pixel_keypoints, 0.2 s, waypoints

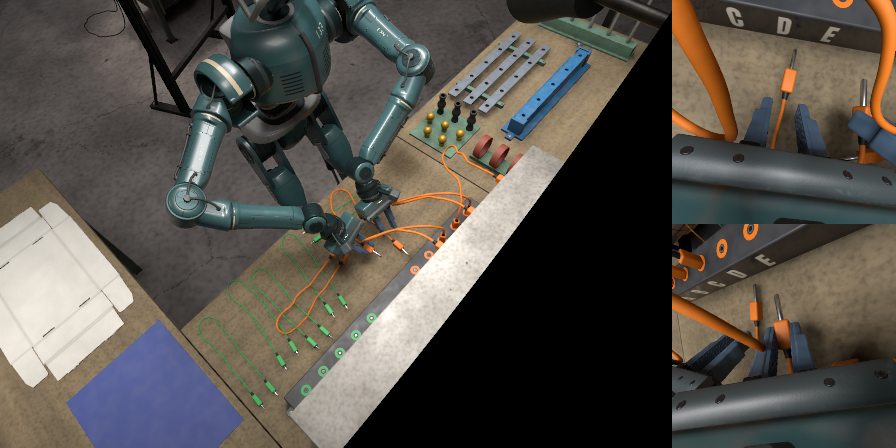R 87 66 1193, 69 38 61, -52 85 5, 15. L 150 12 1230, 42 74 53, -74 62 -27, 27. Base. Camera 1134, -9 -50 -86

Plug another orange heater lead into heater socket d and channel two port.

R500510500532528500528539500 L541468499550522500562507500 B500500500
